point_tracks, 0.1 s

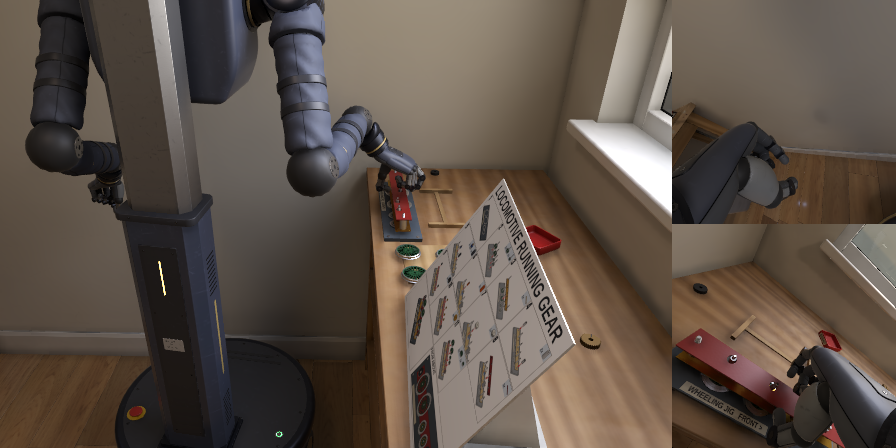R 159 -77 1385, 4 86 50, 100 -2 -4, 28, tips 16 17 107, 16 77 108, 6 44 74, -10 40 66, -21 39 59. L -596 -36 1515, -1 87 48, 59 40 -71, 10, tips 15 -29 124, 15 -64 126, 6 -44 74, -10 -40 66, -22 -39 59. Base. Camera 1418, 1 -87 -49
0: (399.8, 147.3, 1.325)
1: (389.0, 192.3, 1.386)
2: (408.5, 191.9, 1.385)
3: (0.016, 0.017, 0.107)
4: (0.016, 0.077, 0.108)
5: (0.006, 0.044, 0.074)
6: (-0.010, 0.040, 0.066)
7: (-0.021, 0.039, 0.059)
10: (107.8, 169.4, 1.457)
11: (118.0, 212.0, 1.504)
12: (114.6, 207.8, 1.525)
13: (0.015, -0.029, 0.124)
14: (0.015, -0.064, 0.126)
15: (0.006, -0.044, 0.074)
16: (-0.010, -0.040, 0.066)
17: (-0.022, -0.039, 0.059)
base: (0.000, 0.000, 0.000)

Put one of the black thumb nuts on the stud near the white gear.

0: (401.5, 134.4, 1.313)
1: (390.2, 180.5, 1.374)
2: (410.0, 179.9, 1.374)
3: (0.016, 0.016, 0.107)
10: (107.8, 169.3, 1.456)
11: (118.0, 212.0, 1.504)
12: (114.6, 207.8, 1.525)
14: (0.015, -0.064, 0.125)
17: (-0.021, -0.039, 0.059)
